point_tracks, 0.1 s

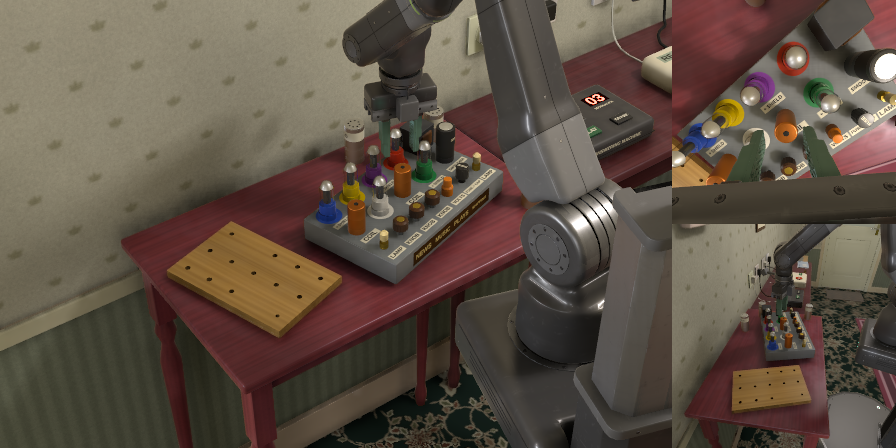R 107 -132 1880, 3 77 63, 96 -20 20, 39. Camera 2025, -3 -78 -63
0: (399.6, 83.7, 1.804)
1: (382.2, 147.8, 1.874)
2: (415.5, 141.2, 1.886)

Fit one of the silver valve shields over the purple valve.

0: (389.4, 64.8, 1.821)
1: (369.7, 129.7, 1.890)
2: (408.4, 122.2, 1.904)
